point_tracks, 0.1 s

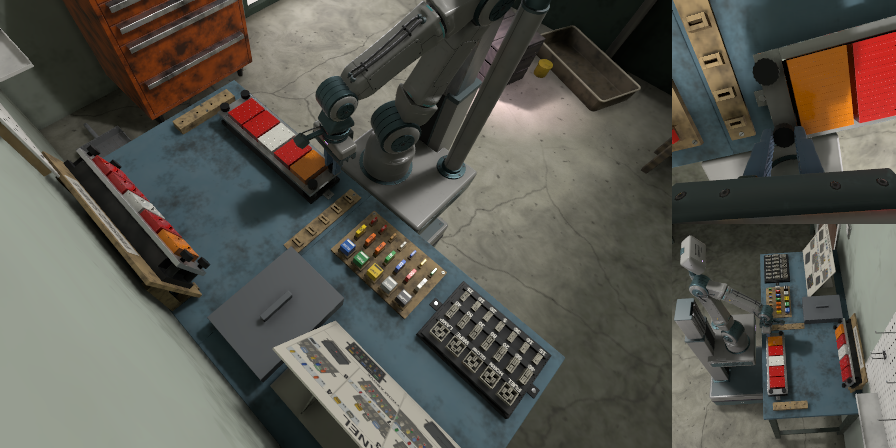R -8 -150 981, -4 47 88, -59 -73 36, 23. Base. Camera 873, 5 -47 -88
0: (333.7, 132.4, 0.875)
1: (336.8, 169.9, 0.973)
2: (326.9, 158.6, 0.988)
base: (0.000, 0.000, 0.000)

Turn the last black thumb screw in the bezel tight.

0: (333.8, 132.2, 0.874)
1: (340.4, 170.5, 0.972)
2: (323.5, 157.6, 0.988)
